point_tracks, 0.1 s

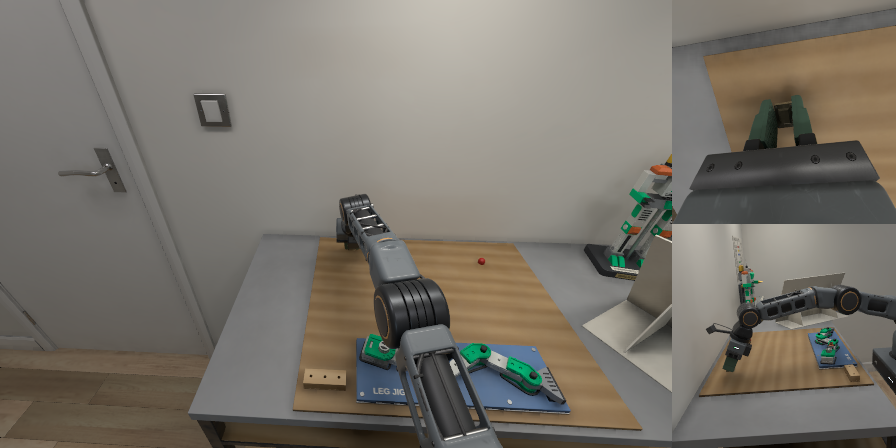R 49 56 921, 0 49 87, 100 0 0, 21. Base. Camera 622, 0 -82 -57
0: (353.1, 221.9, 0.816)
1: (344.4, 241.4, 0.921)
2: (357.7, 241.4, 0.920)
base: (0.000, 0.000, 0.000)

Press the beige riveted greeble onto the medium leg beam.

0: (356.0, 211.5, 0.780)
1: (350.7, 233.4, 0.884)
2: (357.6, 233.5, 0.884)
